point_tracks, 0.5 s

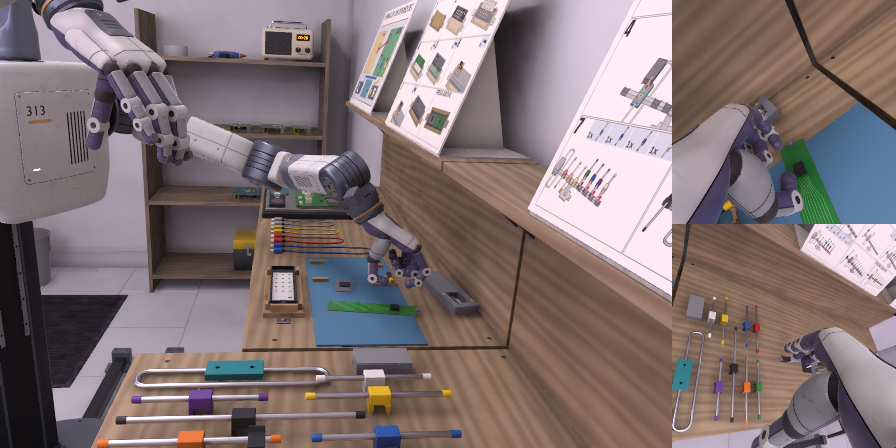R -215 -85 589, -5 96 28, 92 15 -35, 96, tips 15 -12 123, 21 106 124, 4 106 125, -13 107 122, -28 104 102. L 108 116 981, -6 99 15, -100 -6 3, 16, tips 17 -26 106, 17 -69 108, 6 -44 74, -10 -40 66, -21 -39 60. Base. Camera 1210, 5 -96 -28
0: (128.3, 25.3, 0.555)
1: (93.7, 138.5, 0.609)
2: (179.7, 149.0, 0.568)
3: (0.015, -0.012, 0.123)
4: (0.021, 0.106, 0.124)
5: (0.004, 0.106, 0.125)
6: (-0.013, 0.107, 0.122)
7: (-0.028, 0.104, 0.102)
10: (400.0, 221.6, 0.963)
11: (385.1, 287.1, 0.981)
12: (405.0, 288.4, 0.980)
13: (0.017, -0.026, 0.106)
14: (0.017, -0.069, 0.108)
15: (0.006, -0.044, 0.074)
16: (-0.010, -0.040, 0.066)
17: (-0.021, -0.039, 0.060)
base: (0.000, 0.000, 0.000)

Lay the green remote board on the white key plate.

0: (128.2, 25.1, 0.555)
1: (93.6, 138.3, 0.609)
2: (179.6, 148.8, 0.569)
10: (400.0, 225.6, 0.964)
11: (385.8, 291.1, 0.982)
12: (405.6, 292.3, 0.981)
13: (0.017, -0.025, 0.106)
